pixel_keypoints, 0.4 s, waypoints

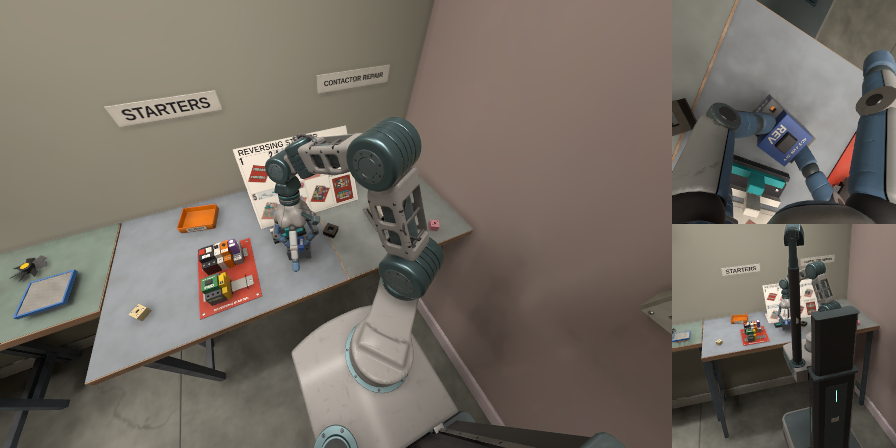R -124 60 727, 3 79 62, -99 8 -6, 33, tips 0 -26 156, 110 0 150, 0 27 157, -109 0 150. Base. Camera 695, 0 -63 -78

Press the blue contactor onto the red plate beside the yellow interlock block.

R443482455452530455441527466t500525486i498500501m500462476r501500501
